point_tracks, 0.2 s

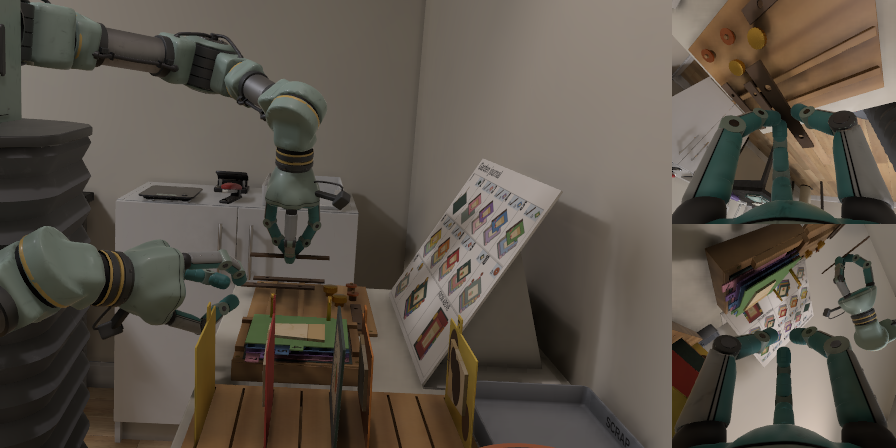R -133 77 892, 67 12 73, -8 -97 22, 17, tips 0 -17 146, 14 8 146, -14 8 147. L -76 44 1211, -7 91 42, 1 42 -91, 11, tips 0 18 146, 6 -9 144, -6 -9 144. Base. Camera 1168, 6 -98 -18
0: (142.2, 280.1, 0.804)
1: (227.2, 300.8, 0.888)
2: (226.0, 271.2, 0.896)
3: (0.000, -0.017, 0.146)
4: (0.014, 0.008, 0.146)
5: (-0.014, 0.008, 0.147)
10: (292.5, 182.5, 1.160)
11: (289.0, 253.7, 1.197)
12: (289.8, 245.3, 1.225)
13: (0.000, 0.018, 0.146)
14: (0.006, -0.009, 0.144)
15: (-0.006, -0.009, 0.144)
base: (0.000, 0.000, 0.000)

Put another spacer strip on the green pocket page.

0: (151.9, 258.3, 0.789)
1: (232.8, 279.1, 0.879)
2: (226.8, 250.1, 0.890)
4: (0.013, 0.007, 0.146)
5: (-0.014, 0.007, 0.146)
10: (294.8, 177.3, 1.130)
11: (290.7, 248.4, 1.173)
12: (291.2, 242.7, 1.191)
13: (0.000, 0.009, 0.142)
14: (0.003, -0.002, 0.141)
15: (-0.002, -0.001, 0.140)
